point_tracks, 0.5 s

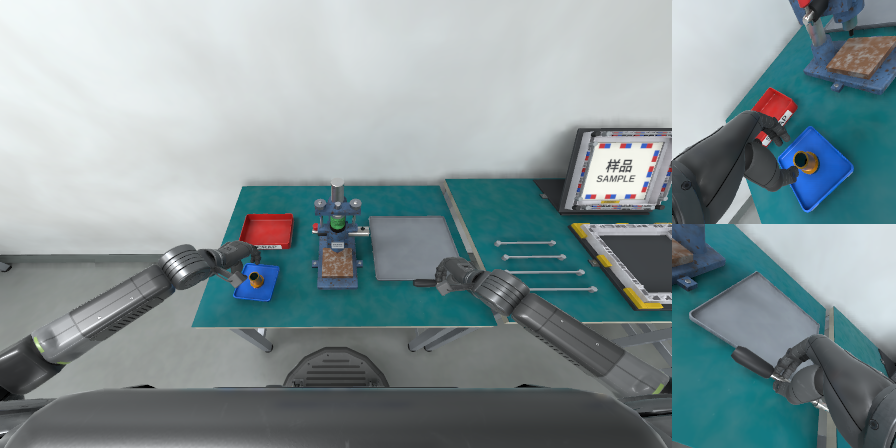R 319 173 672, 0 61 79, 0 -79 61, 6, tips 15 35 125, 24 56 126, 6 56 126, -10 43 56, -22 42 51. L -258 133 668, 0 61 79, -34 74 -57, 40, tips 15 -19 124, 23 -74 125, 6 -74 125, -10 -40 66, -21 -39 60. Base. Head 0 52. Camera 1443, 0 -61 -79
0: (459.0, 262.0, 0.577)
1: (442.7, 285.0, 0.664)
2: (440.2, 276.6, 0.680)
3: (0.015, 0.035, 0.125)
4: (0.024, 0.056, 0.126)
5: (0.006, 0.056, 0.126)
6: (-0.010, 0.043, 0.056)
7: (-0.022, 0.042, 0.051)
10: (234.2, 246.1, 0.573)
11: (242.8, 276.3, 0.651)
12: (254.1, 259.0, 0.686)
13: (0.015, -0.019, 0.124)
14: (0.023, -0.074, 0.125)
15: (0.006, -0.074, 0.125)
16: (-0.010, -0.040, 0.066)
17: (-0.021, -0.039, 0.060)
base: (0.000, 0.000, 0.000)
head: (-0.001, 0.908)

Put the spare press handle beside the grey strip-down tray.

0: (446.6, 246.3, 0.612)
1: (432.3, 269.2, 0.701)
2: (430.7, 263.4, 0.713)
3: (0.017, 0.057, 0.117)
4: (0.021, 0.045, 0.121)
5: (0.005, 0.046, 0.121)
6: (-0.010, 0.044, 0.055)
7: (-0.021, 0.042, 0.051)
10: (233.9, 246.5, 0.572)
11: (242.6, 276.7, 0.650)
12: (254.0, 259.3, 0.684)
15: (0.006, -0.075, 0.125)
